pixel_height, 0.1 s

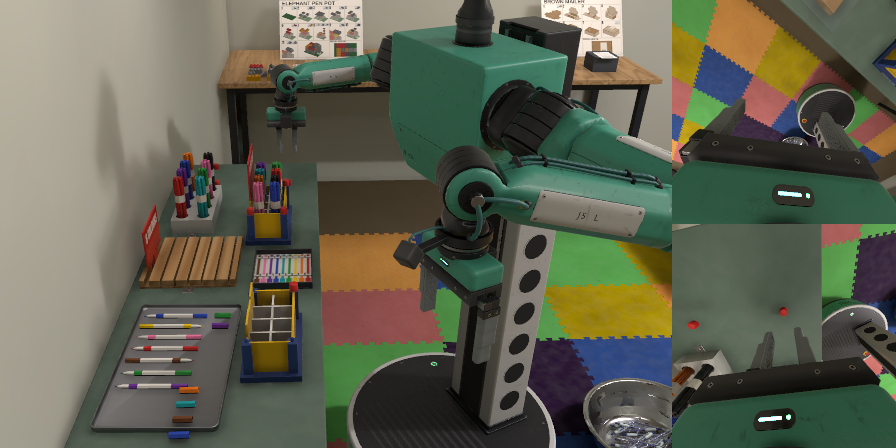R -143 729 1809, 0 100 -1, 100 0 5, 30. L 156 529 691, 0 100 0, -44 0 90, 110. Base. Camera 850, 0 48 88, 100 0 0

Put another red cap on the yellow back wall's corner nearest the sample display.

R287161075501501501500 L452325321500500500500 B500500500
